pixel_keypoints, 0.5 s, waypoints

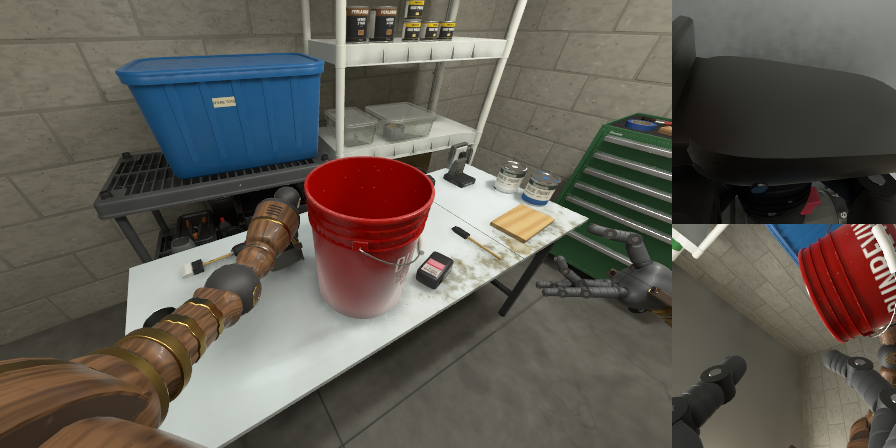R 469 45 501, -76 -60 26, -51 79 34, 60, tips 0 -39 145, 23 102 129, 0 39 146, -23 102 130. L -190 109 905, -20 77 60, -80 22 -56, 4, tips 0 11 140, 23 -4 139, 0 -10 141, -23 -15 146. Head 15 38. Camera 1411, 0 -79 -62

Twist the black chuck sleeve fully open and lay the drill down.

R808595501758511503726554499t500500500i500500500m500500500r500499500 L448506499443546503447544496t500475486i500513495m500510496r500511497
